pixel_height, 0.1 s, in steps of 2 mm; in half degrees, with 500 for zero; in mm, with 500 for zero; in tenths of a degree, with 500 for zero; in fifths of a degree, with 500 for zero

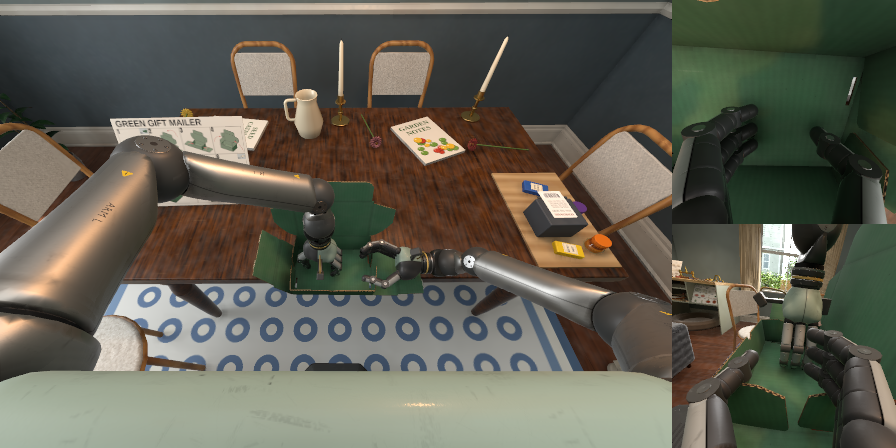R 86 647 316, -100 0 -2, -2 -19 98, 56, tips 0 -39 145, 23 34 147, 0 34 147, -23 30 147. L -48 717 346, -3 100 0, -100 -3 3, 60, tips 0 39 145, 23 -38 146, 0 -38 147, -23 -38 147. Base. Head 0 55. Camera 1498, 0 82 57, 100 0 0

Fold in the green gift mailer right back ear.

R366264421501501501482t500517497i500489498m500489498r500493498 L319266386499500504497t500500500i500494501m500504501r500497501 B500500500 E500500
